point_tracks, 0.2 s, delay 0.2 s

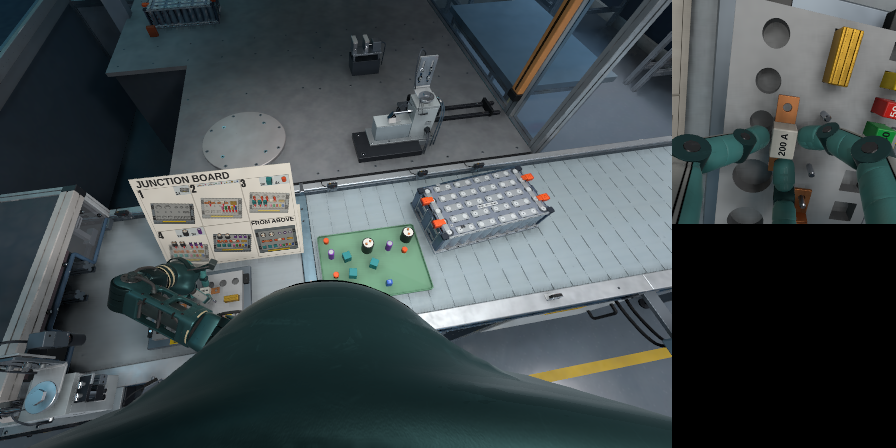R -382 193 801, 10 50 86, -16 86 -48, 24, tips 0 -23 151, 19 11 152, -15 9 150. Base. Camera 843, 0 -50 -87
0: (176.0, 276.6, 0.697)
1: (203.8, 283.1, 0.811)
2: (197.7, 298.4, 0.790)
3: (0.000, -0.023, 0.151)
4: (0.019, 0.011, 0.152)
5: (-0.015, 0.009, 0.150)
base: (0.000, 0.000, 0.000)

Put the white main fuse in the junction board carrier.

0: (180.2, 277.1, 0.694)
1: (203.7, 281.4, 0.812)
2: (200.3, 300.7, 0.784)
3: (0.000, -0.026, 0.152)
4: (0.023, 0.013, 0.152)
5: (-0.022, 0.012, 0.152)
